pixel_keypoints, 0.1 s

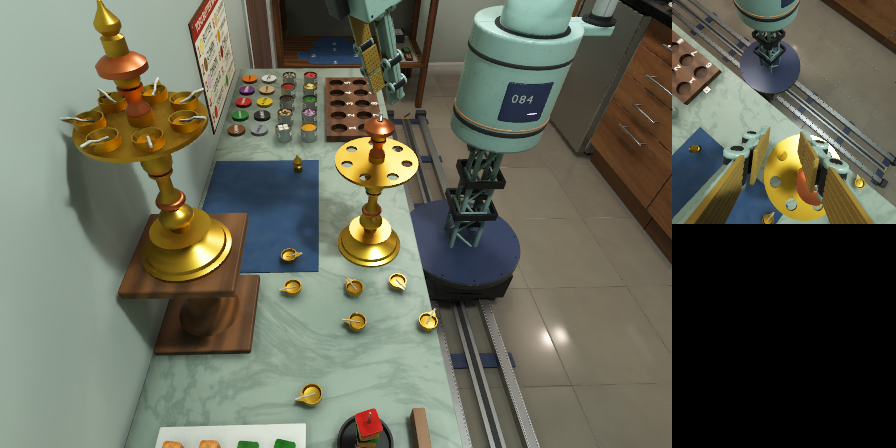R 93 -265 789, 28 55 79, 56 57 -60, 44. Camera 726, 1 -71 -70

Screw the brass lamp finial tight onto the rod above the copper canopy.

R521216564521291554541306565
